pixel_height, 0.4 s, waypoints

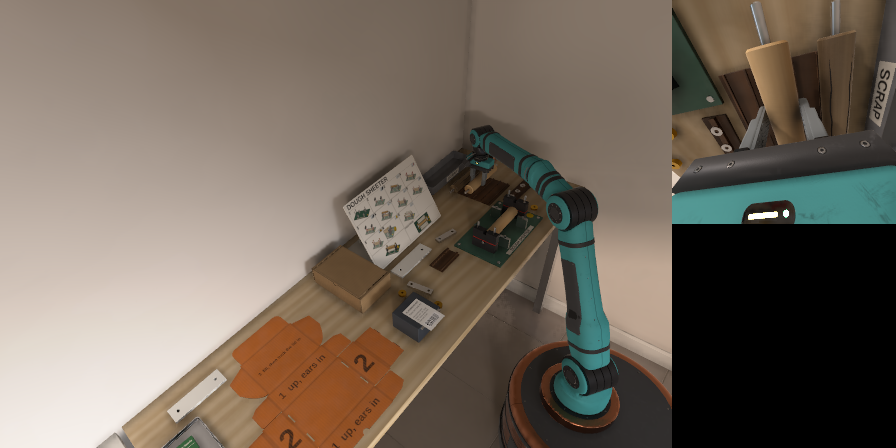R 483 1205 1620, 0 100 0, -72 0 69, 41. Base. Camera 1269, -8 64 76, 99 13 0

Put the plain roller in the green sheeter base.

R488184145504500503491 B500500500
